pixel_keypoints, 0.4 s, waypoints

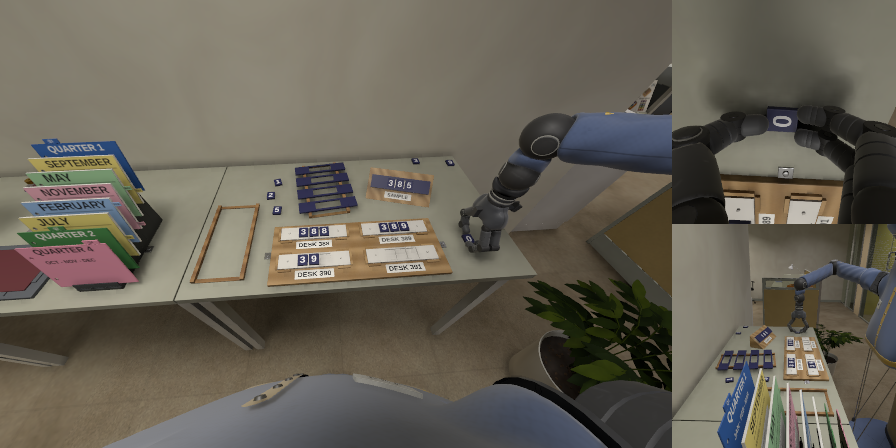R 437 51 736, 0 65 76, 9 76 -64, 30, tips 0 -29 159, 15 24 160, -15 23 160. Base. Head 1 50. Camera 606, -1 -65 -76

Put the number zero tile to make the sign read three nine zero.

R647478468625511466630523479t500505499i500497500m500498499 B500500500
